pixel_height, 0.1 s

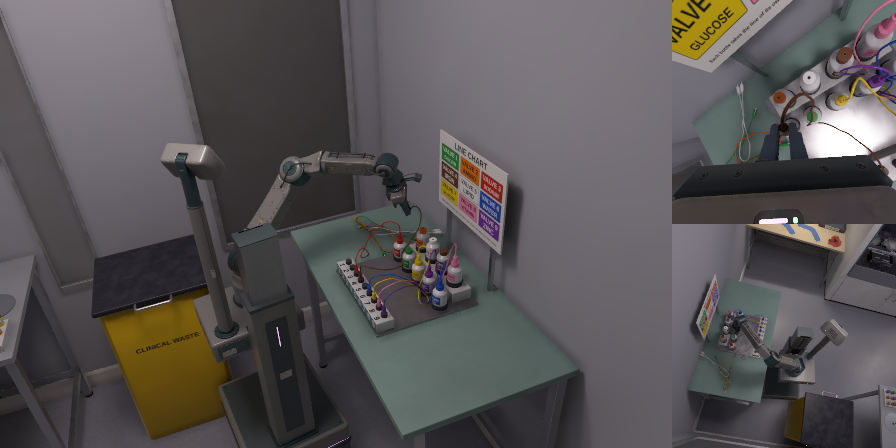R 176 1038 1735, 32 93 18, -11 23 -97, 13. Base. Camera 1295, -4 53 85, 100 9 0

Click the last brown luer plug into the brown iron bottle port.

R418213261493487485487 B500500500
